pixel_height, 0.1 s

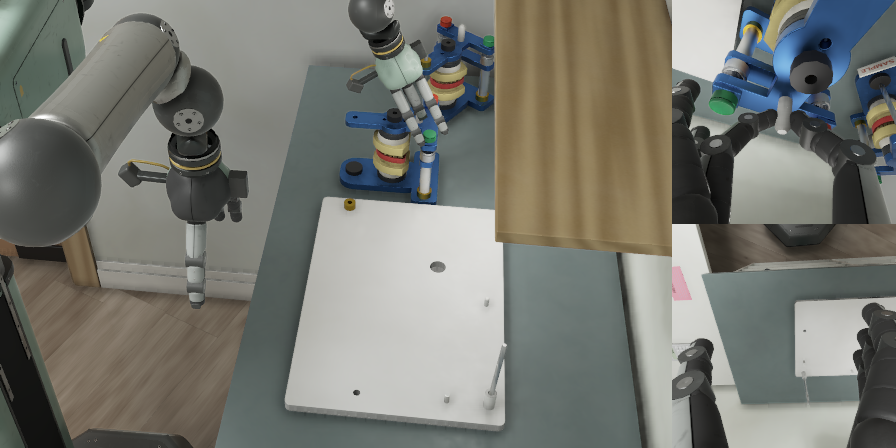R -163 844 823, 0 100 0, 9 0 100, 126, tips 0 -75 145, 23 74 147, 0 74 147, -23 74 147. L 149 1044 1380, 40 92 4, -22 5 97, 7, tips 0 13 144, 23 -78 145, 0 -12 146, -23 -78 145. Base. Camera 1223, 0 70 72, 100 0 0

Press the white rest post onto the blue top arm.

R207250379500500500500 L417111172500500500493t500474485i500499500m500540473r500500500 B500500500
